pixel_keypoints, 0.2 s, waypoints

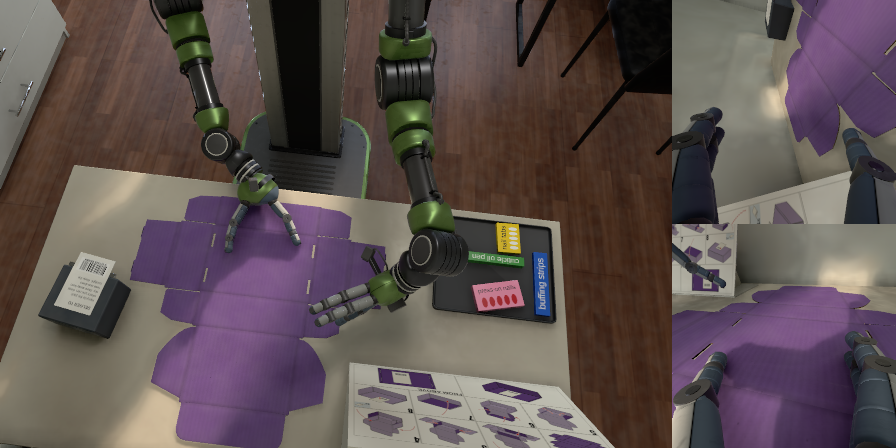R -160 40 1085, 12 98 -15, -99 10 -14, 126, tips 0 -74 146, 12 74 147, -12 75 146. L -7 172 911, -87 48 12, 26 25 93, 126, tips 0 75 145, 12 -74 147, -12 -74 147. Base. Camera 1034, 2 -39 -92

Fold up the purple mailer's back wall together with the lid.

R424415524461488525396497525t500497499i500500500m500499500 L551619511503665507484657507 B500499500
